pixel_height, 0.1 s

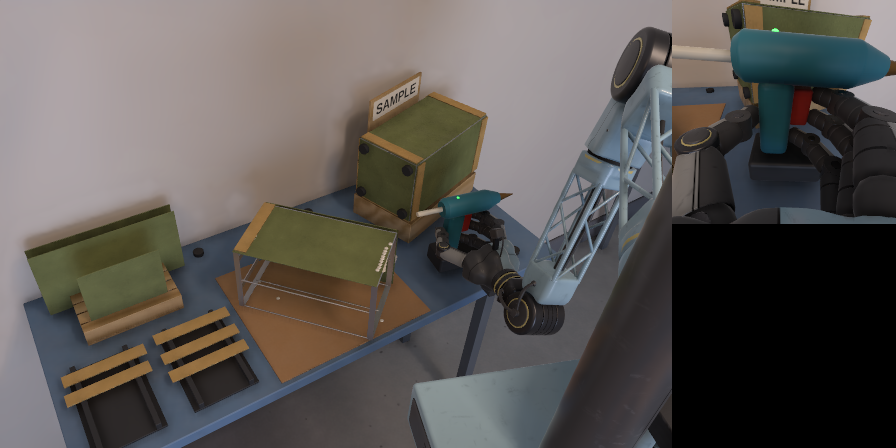R 293 881 1004, -35 10 93, 94 1 35, 55, tips 0 -40 176, 30 38 178, 0 38 178, -30 16 178. Base. Camera 986, 2 65 76, 100 -3 0

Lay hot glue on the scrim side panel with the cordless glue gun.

R457234095501500499486t500505499i500497500m500498500r500495499 B500500500
